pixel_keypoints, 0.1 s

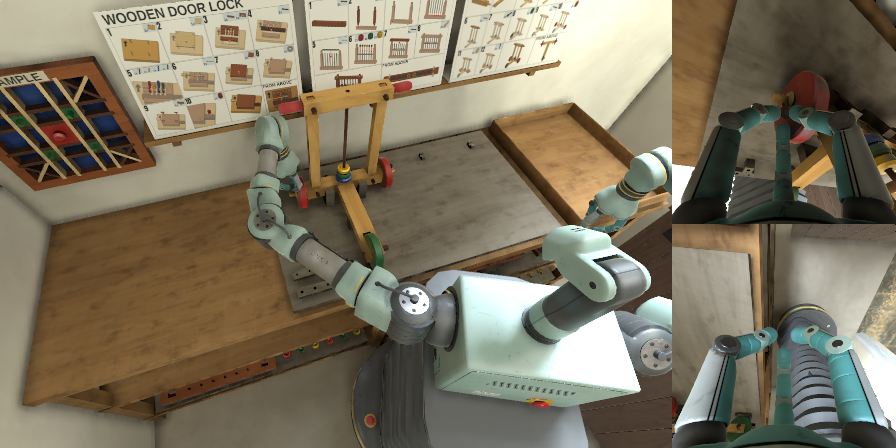R 727 4 966, -1 56 83, -13 82 -56, 20, tips 0 -18 147, 15 9 147, -16 9 147. L -146 -127 1109, 11 52 85, 21 -84 49, 14, tips 0 16 145, 12 -7 144, -12 -9 144. Base. Camera 1780, 2 -56 -83

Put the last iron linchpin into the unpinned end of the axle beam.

R781462500749490503753512498i500500500m500500500 L444403489454436488452444492t500504502i505497502m496499502 B500500500
